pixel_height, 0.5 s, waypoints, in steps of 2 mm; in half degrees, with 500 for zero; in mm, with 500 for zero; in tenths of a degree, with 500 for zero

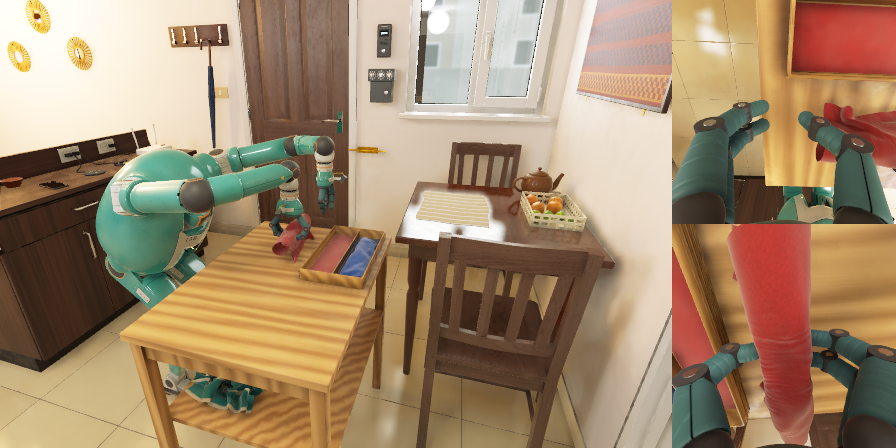R -161 531 1131, -4 100 1, -95 -4 30, 36, tips 0 -29 130, 12 27 131, -12 22 129. L -43 488 1316, 1 100 0, -32 0 -95, 32, tips 0 25 145, 12 -24 147, -12 -24 146. Base. Camera 1356, 0 39 92, 100 1 0

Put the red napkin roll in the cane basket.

R290237413500500500485t500508498i500491497m500497499 L325207434500500501501t500500500i500500500m500500500 B522499500
